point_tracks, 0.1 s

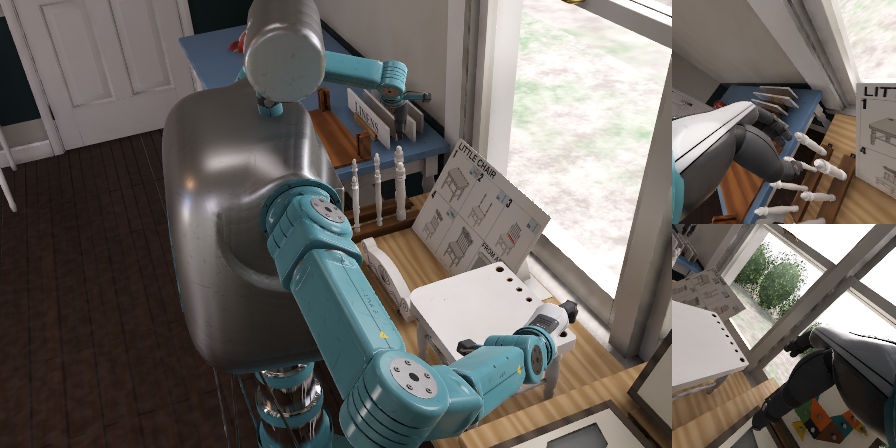R 353 200 1133, 33 52 79, 54 -79 29, 96, tips 15 -12 123, 21 106 124, 4 106 125. L 172 -252 1835, 7 81 59, -9 59 -80, 34, tips 15 -22 124, 24 -71 125, 7 -71 125. Base. Camera 1216, -7 -80 -59
0: (541.3, 313.7, 1.038)
1: (532.0, 373.6, 1.116)
2: (563.5, 314.9, 1.150)
3: (0.015, -0.012, 0.123)
4: (0.021, 0.106, 0.124)
5: (0.004, 0.106, 0.125)
10: (398.3, 87.7, 1.765)
11: (398.8, 133.9, 1.813)
12: (399.1, 124.3, 1.856)
13: (0.015, -0.022, 0.124)
14: (0.024, -0.071, 0.125)
15: (0.007, -0.071, 0.125)
base: (0.000, 0.000, 0.000)

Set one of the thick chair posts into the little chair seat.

0: (541.4, 313.7, 1.038)
1: (532.1, 373.7, 1.116)
2: (563.6, 314.9, 1.150)
10: (398.4, 89.4, 1.767)
11: (398.8, 135.4, 1.816)
12: (399.2, 125.8, 1.859)
13: (0.015, -0.023, 0.125)
14: (0.024, -0.070, 0.125)
